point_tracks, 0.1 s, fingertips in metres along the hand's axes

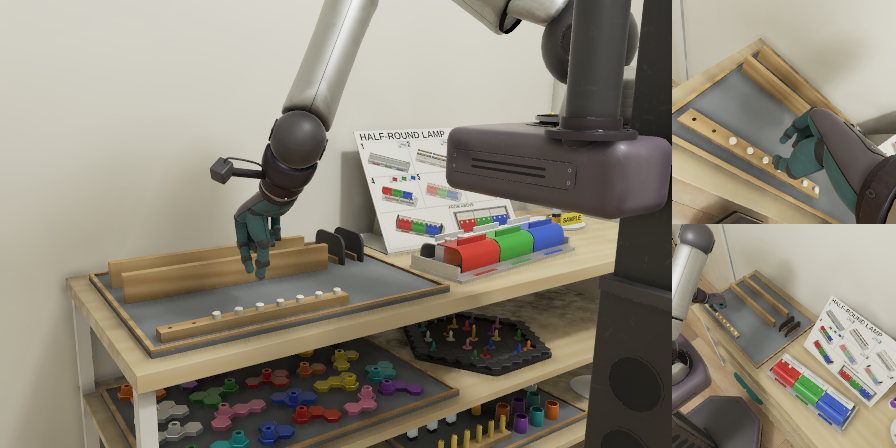R -127 68 962, -1 97 22, -55 -19 81, 10, tips 15 29 124, 15 65 126, 7 43 74, -10 40 66, -21 39 59. Base. Camera 369, 1 -98 -22
0: (251.7, 190.7, 0.935)
1: (257.9, 268.9, 0.950)
2: (249.4, 264.2, 0.974)
3 thumb: (0.015, 0.029, 0.124)
4 index: (0.015, 0.065, 0.126)
5 middle: (0.007, 0.043, 0.074)
6 ring: (-0.010, 0.040, 0.066)
7 little: (-0.021, 0.039, 0.059)
base: (0.000, 0.000, 0.000)

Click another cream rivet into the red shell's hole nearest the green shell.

0: (217.6, 203.8, 0.900)
1: (224.4, 284.9, 0.915)
2: (216.7, 279.6, 0.939)
3 thumb: (0.015, 0.028, 0.124)
4 index: (0.015, 0.065, 0.125)
5 middle: (0.007, 0.043, 0.073)
6 ring: (-0.010, 0.040, 0.065)
